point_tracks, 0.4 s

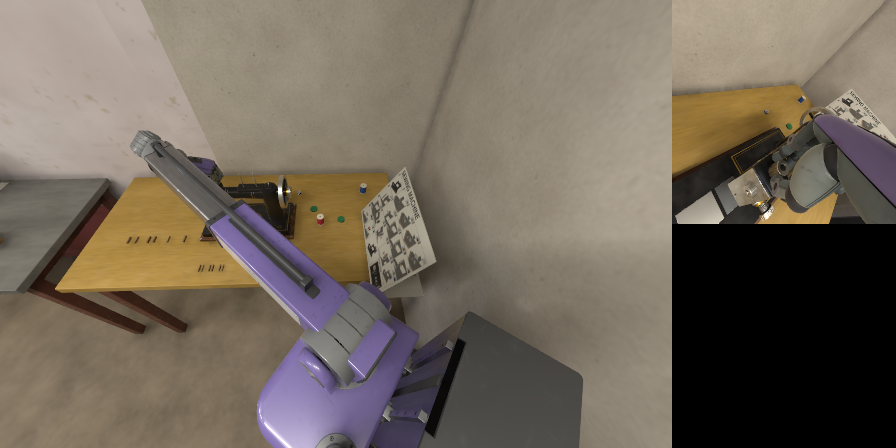R -463 -157 909, 0 62 79, 90 -34 27, 14, tips 13 32 121, 24 61 123, 6 60 122, -8 28 65, -17 31 56. Base. Head -55 52. Camera 1669, 0 -61 -79
0: (197.8, 154.4, 0.815)
1: (207.3, 182.5, 0.905)
2: (216.6, 179.9, 0.914)
3: (0.013, 0.032, 0.121)
4: (0.024, 0.061, 0.123)
5: (0.006, 0.060, 0.122)
6: (-0.008, 0.028, 0.065)
7: (-0.017, 0.031, 0.056)
base: (0.000, 0.000, 0.000)
head: (-0.958, 0.908)

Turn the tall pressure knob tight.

0: (198.0, 154.4, 0.814)
1: (208.2, 185.2, 0.895)
2: (215.6, 177.3, 0.922)
3: (0.015, 0.027, 0.122)
4: (0.023, 0.068, 0.123)
5: (0.007, 0.068, 0.122)
6: (-0.009, 0.030, 0.074)
7: (-0.018, 0.031, 0.063)
